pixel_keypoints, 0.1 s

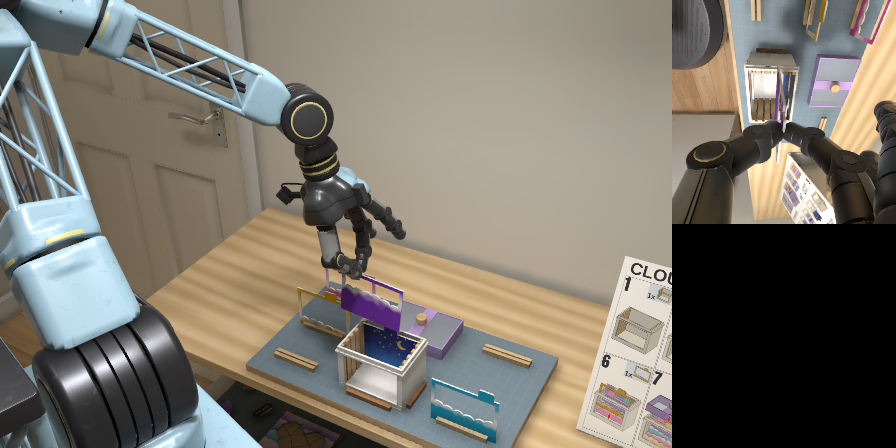R 34 66 1239, 31 83 46, 50 -56 66, 0, tips 0 -12 175, 30 99 175, 0 7 177, -30 99 175. Base. Camera 1767, -4 -85 -53

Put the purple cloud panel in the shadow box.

R512481500531575501536565501t500520490i500500500m500468481r500500500 B500500500
